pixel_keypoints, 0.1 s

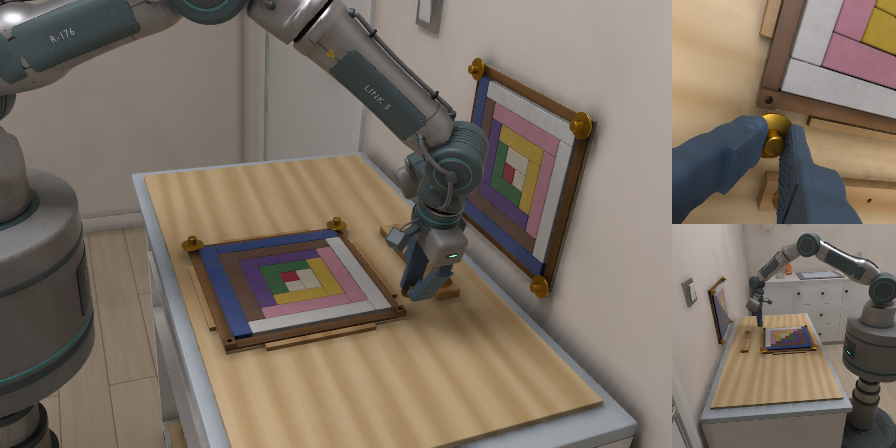R 119 92 1044, -15 71 68, -33 -69 64, 14. Base. Camera 1446, 6 -87 -49

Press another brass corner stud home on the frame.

R595509495579602496571580494 B500500500
